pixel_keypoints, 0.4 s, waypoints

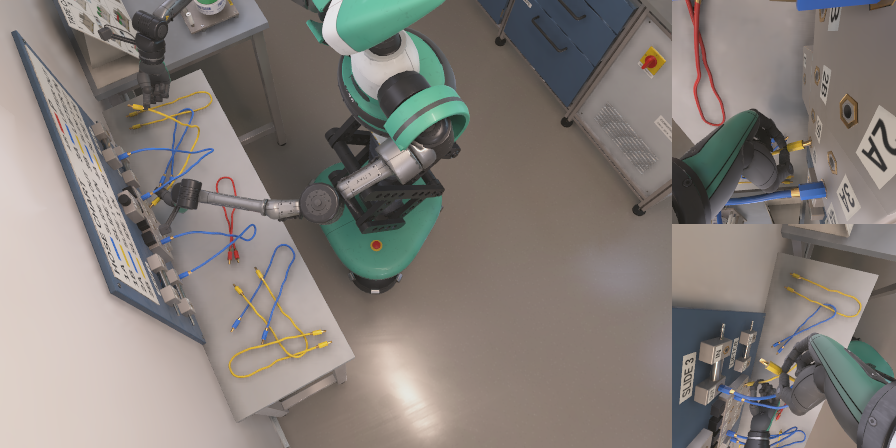R -490 -292 1349, -6 99 16, -25 -17 95, 0, tips 16 39 107, 19 55 109, 7 46 63, -11 43 55, -22 42 51. L -488 -83 1438, -82 -33 46, -33 -39 -86, 0, tips 18 -37 106, 19 -53 108, 7 -46 63, -10 -43 55, -22 -42 51. Base. Camera 2209, -2 -36 -93

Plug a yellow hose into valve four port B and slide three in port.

R312259501311330500312331500t502512493i503488492m500500500r500500500l500500500 L355481492322458490328464495t503478485i505521483m500500500r500500499l500499500 B500500500
